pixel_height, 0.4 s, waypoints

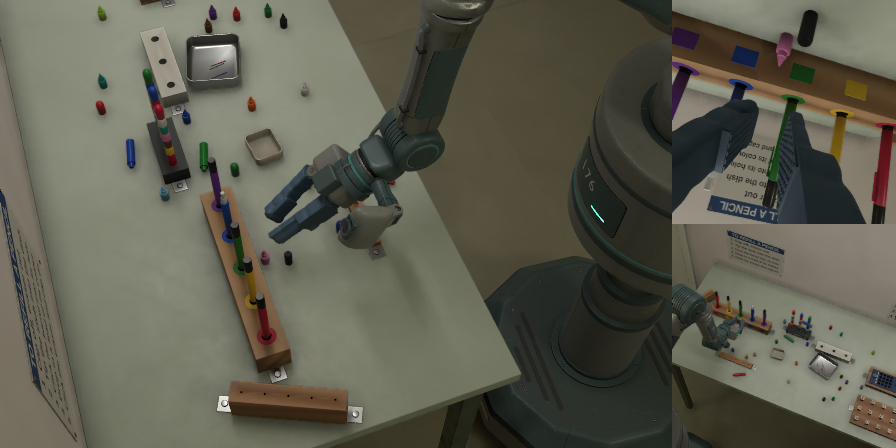R -94 1118 728, -78 56 -28, 34 -1 -94, 22. Base. Camera 1217, -1 83 55, 100 1 0

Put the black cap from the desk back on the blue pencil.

R285256032501500500500 B500500500
